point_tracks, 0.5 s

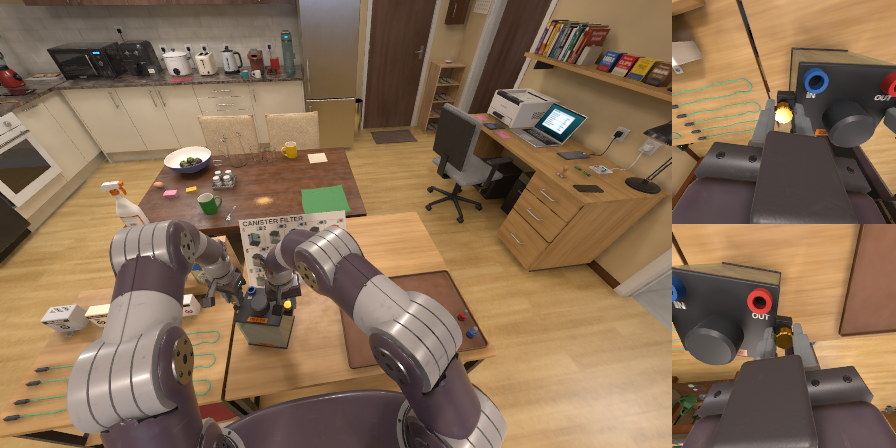R -150 252 791, 0 72 69, 97 -16 16, 26. L -321 238 803, 0 73 68, 97 17 -19, 26. Base. Camera 1687, 0 -72 -69
0: (281.2, 282.0, 0.708)
1: (279.5, 305.1, 0.787)
2: (294.3, 302.0, 0.795)
10: (222.4, 275.8, 0.721)
11: (240.4, 299.7, 0.798)
12: (227.5, 296.3, 0.807)
base: (0.000, 0.000, 0.000)

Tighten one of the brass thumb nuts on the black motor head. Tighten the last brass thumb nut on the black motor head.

0: (281.6, 282.3, 0.706)
1: (285.3, 301.3, 0.795)
2: (288.7, 306.0, 0.784)
10: (221.8, 275.8, 0.720)
11: (233.1, 300.8, 0.795)
12: (233.7, 295.2, 0.809)
